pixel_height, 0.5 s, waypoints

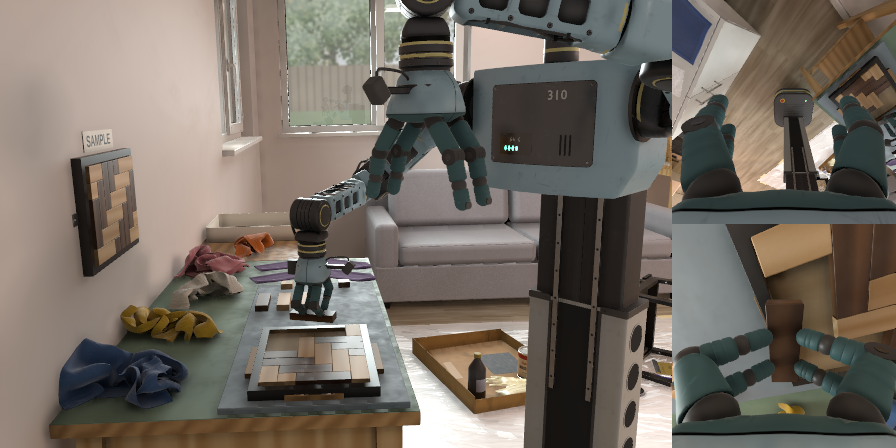R -57 433 1168, 0 100 1, -26 1 -97, 20, tips 19 -17 109, 19 19 109, -19 18 109, -19 -18 109. L 100 95 661, 0 100 0, -66 0 75, 112, tips 19 66 131, 19 -66 131, -19 -66 131, -19 66 131. Camera 491, 0 20 98, 100 2 0

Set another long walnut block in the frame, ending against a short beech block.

R320327050499467500485t500506496i500488492m500489493r500511493 L424190396500500500500
